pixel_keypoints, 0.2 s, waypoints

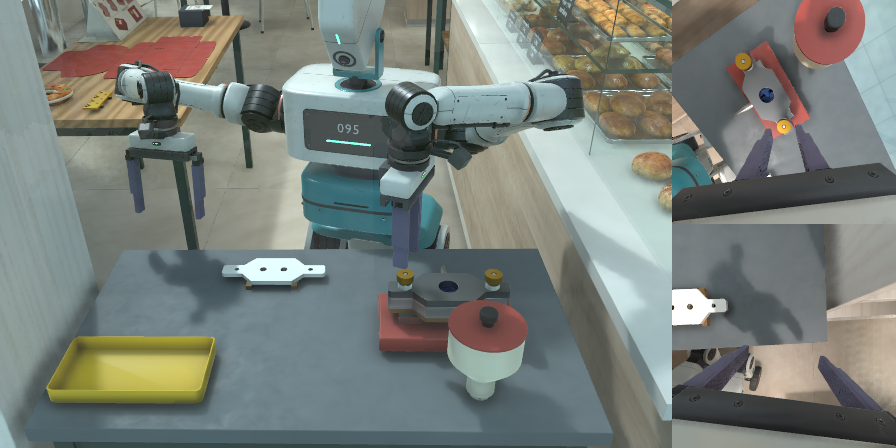R -354 -31 1402, -1 92 40, -97 -10 21, 128. L 117 48 1107, 3 86 52, -42 48 -77, 42. Base. Camera 788, -3 -85 -52

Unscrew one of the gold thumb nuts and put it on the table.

L570457506 B500500500
